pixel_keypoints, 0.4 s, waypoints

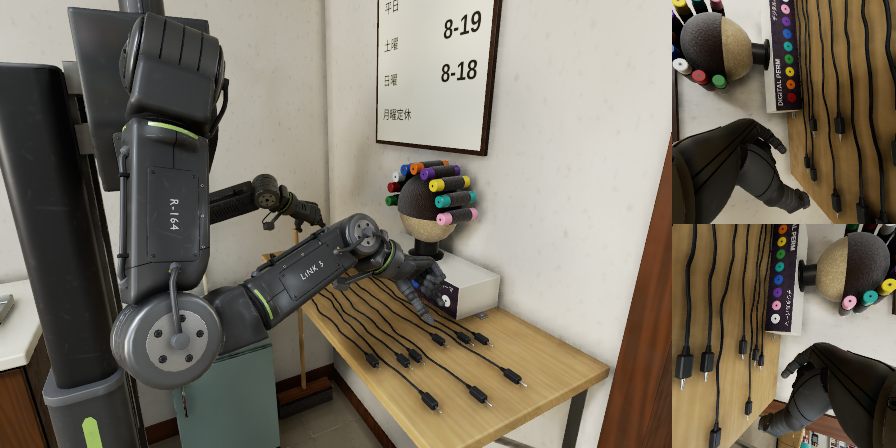R 171 144 646, 60 79 -13, 51 -25 82, 36, tips 13 4 105, 13 68 106, 5 36 63, -8 34 55, -18 32 51. L -69 17 1087, 8 50 86, -100 -1 9, 36, tips 13 -4 105, 13 -69 105, 5 -36 63, -9 -34 56, -18 -33 51. Base. Camera 444, -2 -96 -29

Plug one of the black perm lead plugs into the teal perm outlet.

R573542553605631555615619522t500516500i500488500m500500500r500500500l501500501 L487482502480514498493513506t500485499i500512500m500500500r500500500l500500500 B500500500
